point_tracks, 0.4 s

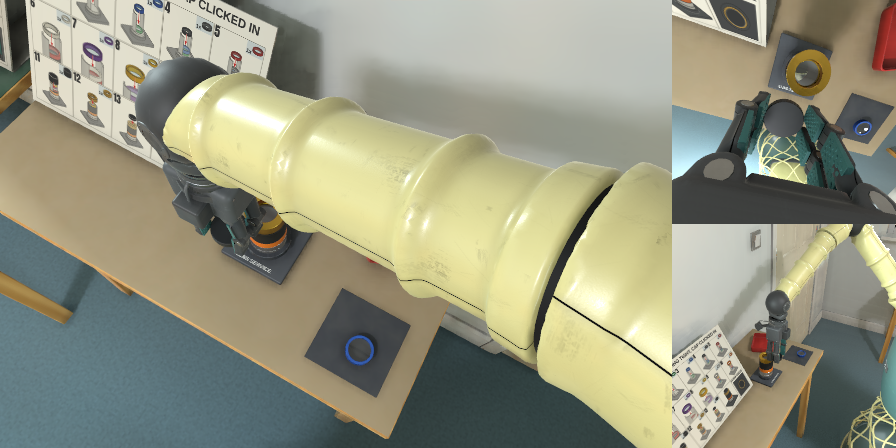R -137 0 613, -7 41 91, 88 45 -14, 45. Camera 1460, 8 -41 -91
0: (211.9, 175.9, 0.504)
1: (205.9, 211.2, 0.618)
2: (249.1, 234.2, 0.609)

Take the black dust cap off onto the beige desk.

0: (196.6, 233.4, 0.569)
1: (196.2, 257.6, 0.681)
2: (229.5, 275.8, 0.674)
